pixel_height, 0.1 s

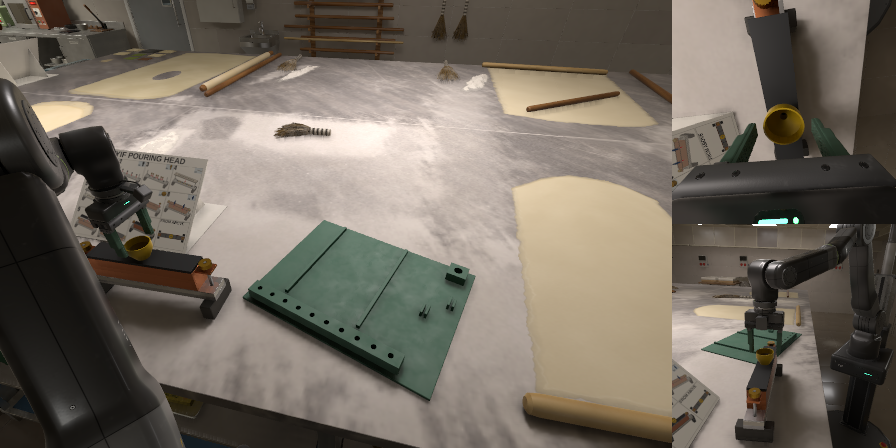R -459 491 579, 0 100 0, -25 -1 -97, 74. Base. Camera 677, 0 61 79, 100 0 0

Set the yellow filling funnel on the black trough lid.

R129230221 B500500500
